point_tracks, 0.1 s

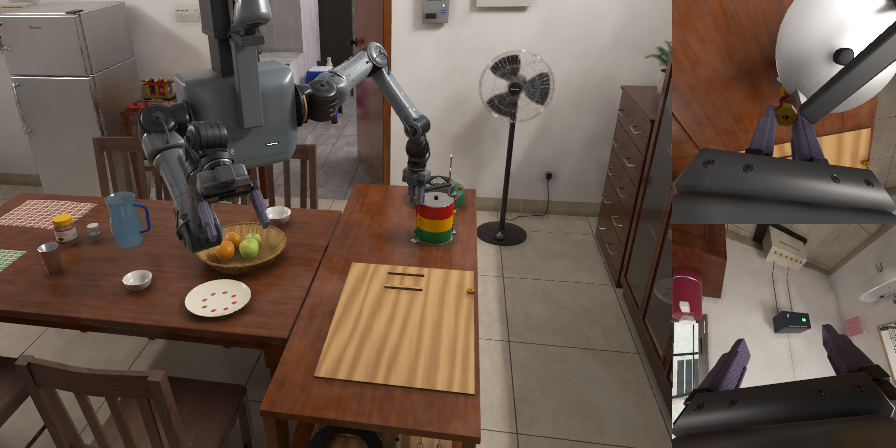R -187 5 1140, 37 86 -34, 89 -23 38, 94. L 301 -91 2236, 4 89 46, 82 24 -53, 24. Base. Camera 1144, -3 -89 -46
0: (219.1, 173.7, 1.182)
1: (209.0, 232.9, 1.119)
2: (265.8, 219.1, 1.162)
10: (415.7, 169.2, 2.180)
11: (420.1, 200.0, 2.224)
12: (409.8, 197.5, 2.247)
base: (0.000, 0.000, 0.000)

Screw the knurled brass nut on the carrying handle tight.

10: (415.0, 168.8, 2.184)
11: (415.7, 199.3, 2.231)
12: (412.8, 197.4, 2.247)
